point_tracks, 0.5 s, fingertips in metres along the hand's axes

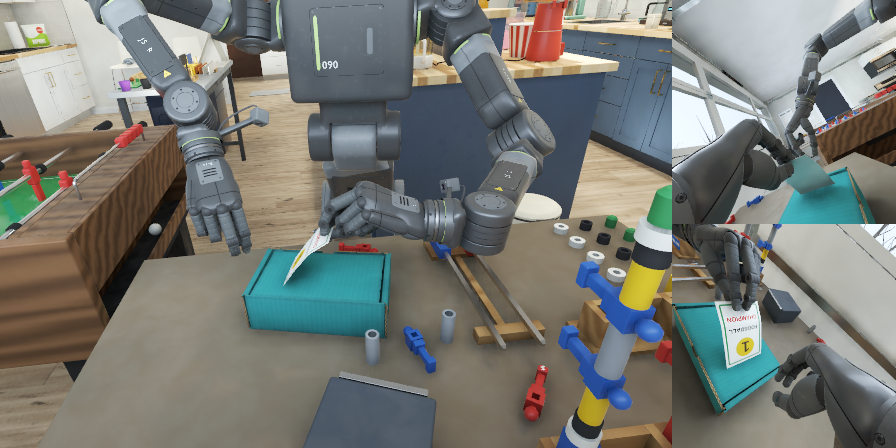R -156 30 644, 12 87 48, 34 42 -84, 12, tips 15 33 124, 24 60 125, 6 60 125, -10 40 66, -21 39 60. L -8 7 607, -80 45 40, 59 67 45, 0, tips 15 -39 124, 24 -49 125, 7 -52 125, -10 -43 55, -22 -42 51. Base. Camera 450, -5 -87 -48
0: (218.5, 171.8, 0.587)
1: (236.2, 237.3, 0.657)
2: (238.9, 246.4, 0.630)
3 thumb: (0.015, 0.033, 0.124)
4 index: (0.024, 0.060, 0.125)
5 middle: (0.006, 0.060, 0.125)
6 ring: (-0.010, 0.040, 0.066)
7 little: (-0.021, 0.039, 0.060)
10: (398.3, 189.7, 0.559)
11: (333.5, 232.1, 0.612)
12: (325.5, 223.4, 0.603)
13 thumb: (0.015, -0.039, 0.124)
14 index: (0.024, -0.049, 0.125)
15 middle: (0.007, -0.052, 0.125)
16 ring: (-0.010, -0.043, 0.055)
17 little: (-0.022, -0.042, 0.051)
base: (0.000, 0.000, 0.000)

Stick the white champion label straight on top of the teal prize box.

0: (239.7, 176.0, 0.584)
1: (255.2, 241.2, 0.655)
2: (258.7, 250.5, 0.628)
3 thumb: (0.015, 0.034, 0.124)
7 little: (-0.021, 0.039, 0.059)
10: (405.3, 209.5, 0.574)
11: (341.2, 249.5, 0.625)
12: (333.5, 241.2, 0.616)
13 thumb: (0.016, -0.049, 0.121)
14 index: (0.023, -0.046, 0.124)
15 middle: (0.006, -0.048, 0.123)
16 ring: (-0.010, -0.043, 0.056)
17 little: (-0.021, -0.041, 0.051)
